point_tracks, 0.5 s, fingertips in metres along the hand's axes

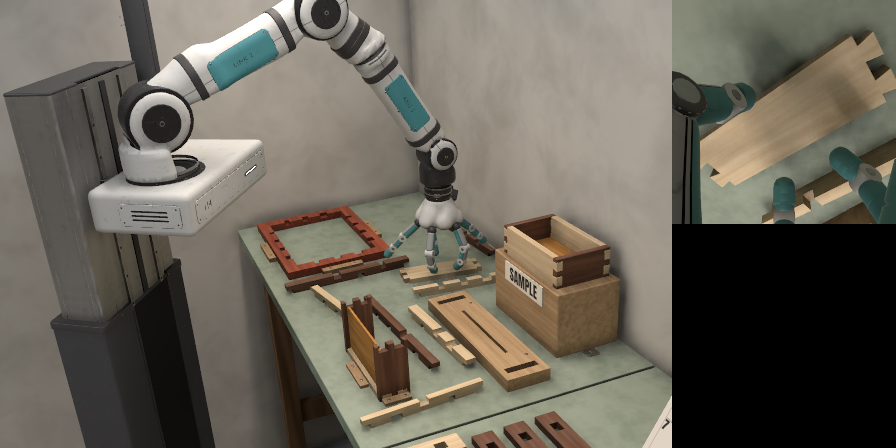R 236 78 1694, 9 92 39, 16 37 -91, 73, tips 0 -44 146, 112 -36 130, 26 36 147, -26 36 147, -113 -37 129. Camera 787, -10 -92 -39
0: (437.8, 208.4, 1.647)
1: (433.8, 249.3, 1.736)
2: (445.8, 266.3, 1.651)
3 thumb: (0.000, -0.044, 0.146)
4 index: (0.112, -0.036, 0.130)
5 middle: (0.026, 0.036, 0.147)
6 ring: (-0.026, 0.036, 0.147)
7 little: (-0.113, -0.037, 0.129)

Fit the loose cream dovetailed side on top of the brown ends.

0: (437.6, 212.9, 1.651)
1: (433.8, 253.3, 1.740)
2: (445.9, 270.6, 1.655)
3 thumb: (0.000, -0.045, 0.146)
7 little: (-0.112, -0.037, 0.130)
